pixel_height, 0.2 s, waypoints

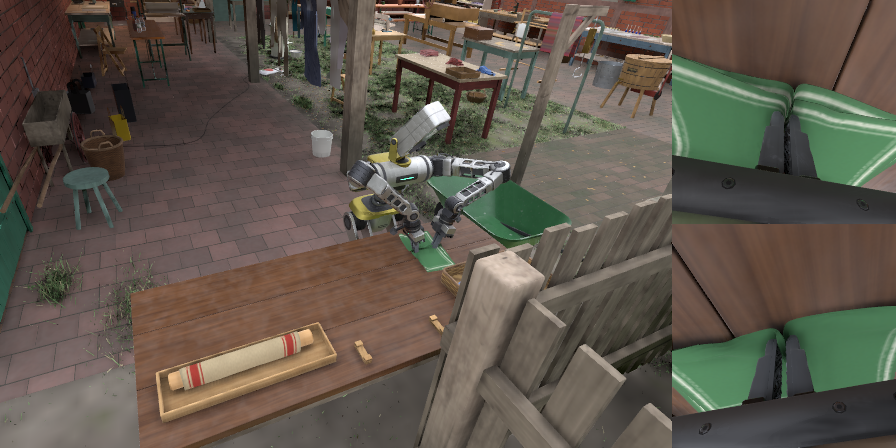R 399 1063 1432, 25 96 9, -36 0 93, 7. L 492 1063 1467, -24 96 -10, 36 0 -93, 3. Base. Camera 1079, 3 55 83, 100 -5 0

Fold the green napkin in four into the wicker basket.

R414247021500500500501 L434243022500500500502 B500500500
